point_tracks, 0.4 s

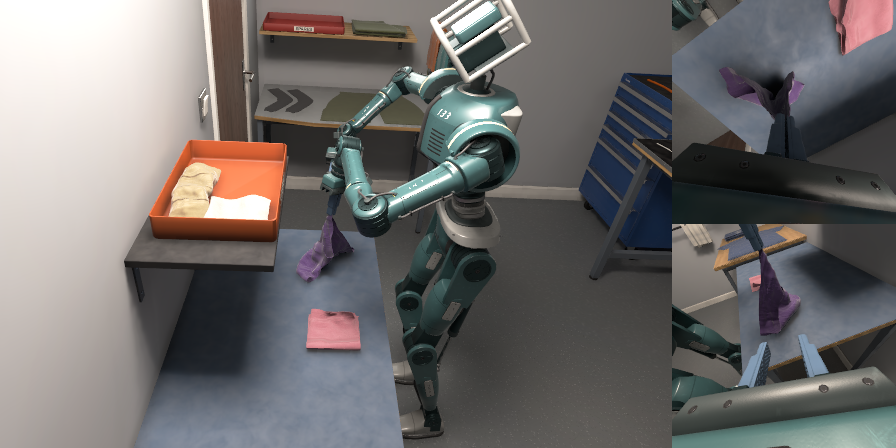R 4 -162 1760, -17 87 -46, -98 -14 11, 40. L -13 -41 1490, -24 86 46, -64 21 -74, 2. Base. Camera 1028, 6 -83 -56
0: (341.8, 151.4, 1.816)
1: (344.5, 179.1, 1.757)
2: (328.0, 176.9, 1.764)
10: (340.2, 174.2, 1.435)
11: (328.3, 210.4, 1.482)
12: (332.9, 209.0, 1.498)
base: (0.000, 0.000, 0.000)

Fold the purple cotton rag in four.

0: (341.8, 151.4, 1.816)
1: (344.5, 179.1, 1.757)
2: (328.0, 176.9, 1.763)
10: (343.4, 156.0, 1.406)
11: (334.2, 194.6, 1.451)
12: (337.5, 192.9, 1.467)
